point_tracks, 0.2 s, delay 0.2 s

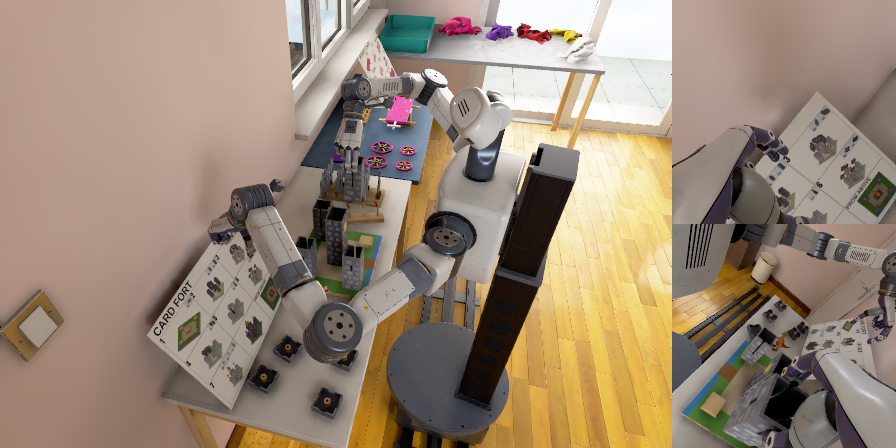R 57 -185 1361, 3 75 66, -22 65 -73, 49, tips 15 14 124, 23 78 125, 7 78 125, -10 43 56, -22 42 51. L -252 54 1111, 2 76 65, 83 35 -43, 74, tips 15 -3 124, 24 -91 126, 7 -91 125, -10 -40 66, -21 -39 59. Base. Camera 1060, -2 -76 -65
0: (353.3, 128.8, 1.282)
1: (355.5, 157.3, 1.386)
2: (351.1, 169.6, 1.336)
3: (0.015, 0.014, 0.124)
4: (0.023, 0.078, 0.125)
5: (0.007, 0.078, 0.125)
6: (-0.010, 0.043, 0.056)
7: (-0.022, 0.042, 0.051)
10: (227.1, 207.6, 1.033)
11: (249.3, 251.6, 1.091)
12: (222.3, 237.7, 1.132)
13: (0.015, -0.003, 0.124)
14: (0.024, -0.091, 0.126)
15: (0.007, -0.091, 0.125)
16: (-0.010, -0.040, 0.066)
17: (-0.021, -0.039, 0.059)
base: (0.000, 0.000, 0.000)

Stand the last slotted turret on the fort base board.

0: (367.0, 148.0, 1.270)
1: (368.2, 176.8, 1.369)
2: (364.5, 187.0, 1.329)
3: (0.016, 0.023, 0.123)
4: (0.023, 0.073, 0.125)
5: (0.007, 0.074, 0.124)
6: (-0.010, 0.043, 0.055)
7: (-0.022, 0.042, 0.050)
10: (227.1, 207.6, 1.033)
11: (249.3, 251.6, 1.091)
12: (222.2, 237.7, 1.132)
13: (0.015, -0.002, 0.124)
14: (0.023, -0.091, 0.126)
